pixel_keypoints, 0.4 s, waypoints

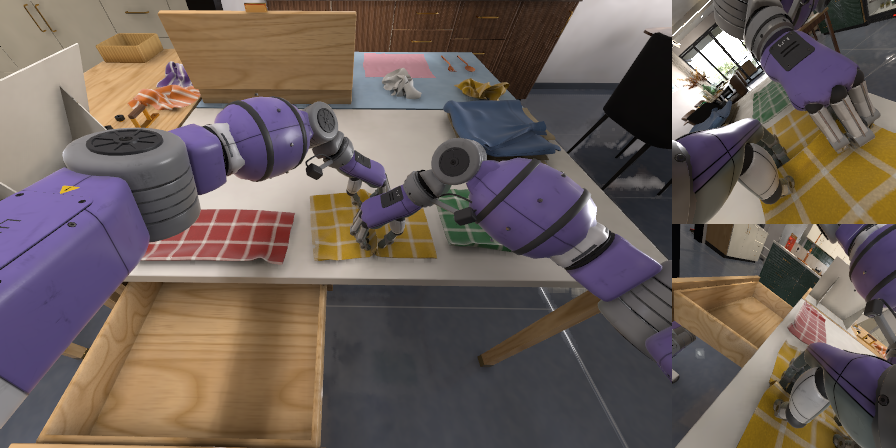R 83 40 537, -1 64 77, -100 0 -1, 15, tips 16 36 122, 21 64 124, 4 67 124, -13 65 121. L 71 -45 609, 4 62 78, -100 2 3, 15, tips 16 -35 122, 21 -64 124, 4 -67 124, -13 -64 122. Base. Head 0 50. Camera 1251, 0 -64 -77

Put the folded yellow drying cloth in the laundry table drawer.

R549468504547529503534529504t499498502i500498500m500499500r500497500 L531410501522470501534470501t500501501i500502500m500502500r500504500 B501500500 E501499
